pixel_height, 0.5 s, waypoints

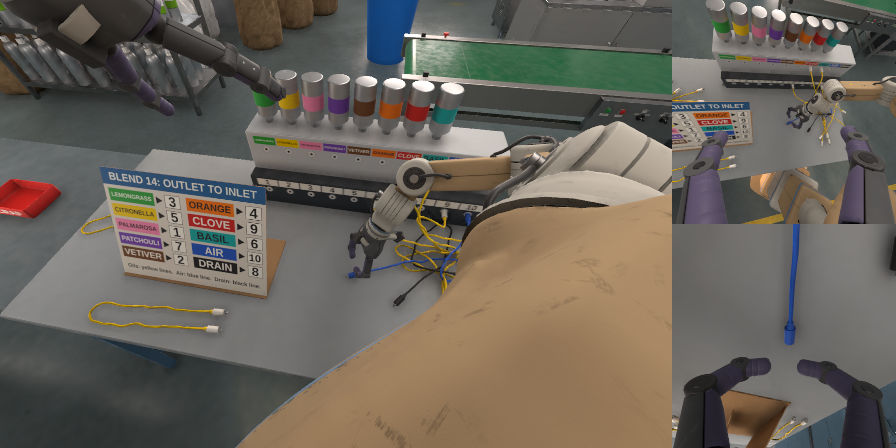R 46 649 365, -33 94 -6, 19 0 -98, 26, tips 0 -22 130, 0 21 131. L -133 152 288, 33 82 48, 94 -25 -22, 126, tips 0 75 146, 0 -74 147. Base. Head -45 52. Camera 706, 0 79 61, 100 0 0

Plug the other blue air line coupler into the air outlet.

R352277000500498501501t500500500i500500500 L212097555 B500500500
